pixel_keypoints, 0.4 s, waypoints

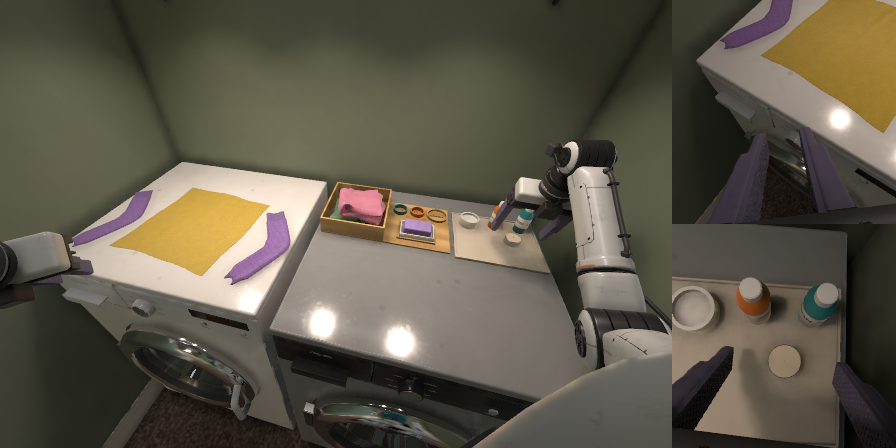R 463 14 707, 12 50 86, 94 22 -25, 100. L -438 79 460, -31 19 93, 89 -30 35, 32. Head -27 40. Camera 522, 0 -77 -64

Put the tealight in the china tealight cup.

R701474525661507514695518529 L178566500253562500215579500 E501499
